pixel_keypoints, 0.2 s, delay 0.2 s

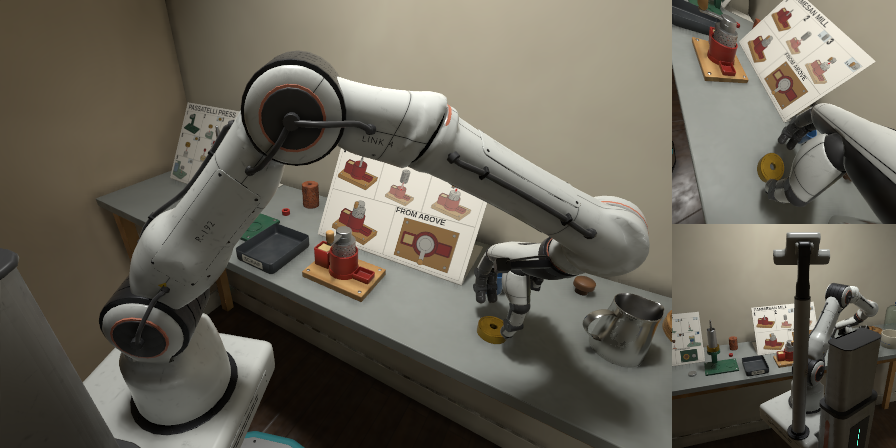R 313 168 706, 0 86 51, -5 -51 86, 70, tips 21 21 177, 34 112 178, 9 112 178, -14 57 94, -30 56 84. Base. Camera 1388, -1 -86 -51

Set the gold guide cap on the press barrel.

R672575519667674515647621520t500500500i500500500r500500500l501500500
